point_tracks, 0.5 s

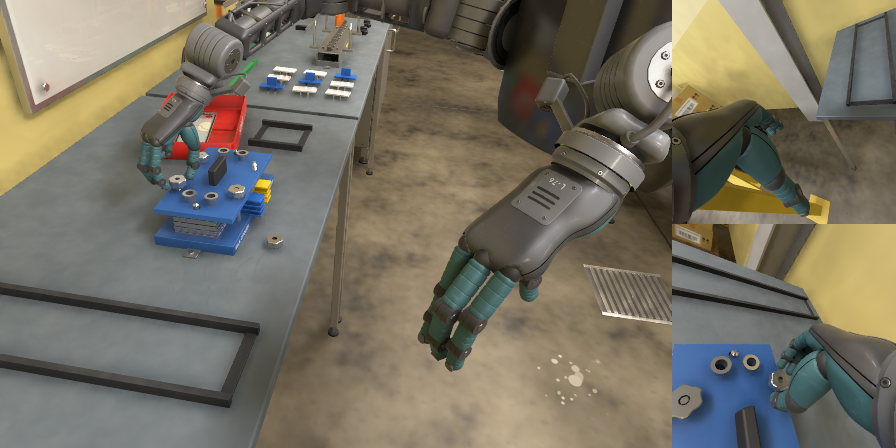R -277 -82 882, -4 83 56, -75 34 -56, 34, tips 15 22 124, 23 71 125, 6 71 125, -10 40 66. L 129 76 444, -5 83 56, 85 -26 46, 96, tips 15 12 123, 21 -106 124, 4 -106 125, -12 -107 122. Base. Camera 533, 5 -83 -56
0: (165.1, 110.0, 0.815)
1: (189.5, 171.5, 0.898)
2: (160.5, 180.6, 0.867)
3: (0.015, 0.022, 0.124)
4: (0.023, 0.071, 0.125)
5: (0.006, 0.071, 0.125)
6: (-0.010, 0.040, 0.066)
10: (518.6, 192.2, 0.376)
11: (527.9, 289.4, 0.471)
12: (432.9, 334.6, 0.417)
13: (0.015, 0.012, 0.123)
14: (0.021, -0.106, 0.124)
15: (0.004, -0.106, 0.125)
16: (-0.012, -0.107, 0.122)
base: (0.000, 0.000, 0.000)

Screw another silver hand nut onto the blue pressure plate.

0: (164.1, 109.5, 0.814)
1: (179.7, 168.2, 0.904)
2: (168.0, 183.0, 0.859)
10: (518.6, 192.1, 0.376)
11: (527.9, 289.4, 0.470)
12: (432.8, 334.7, 0.416)
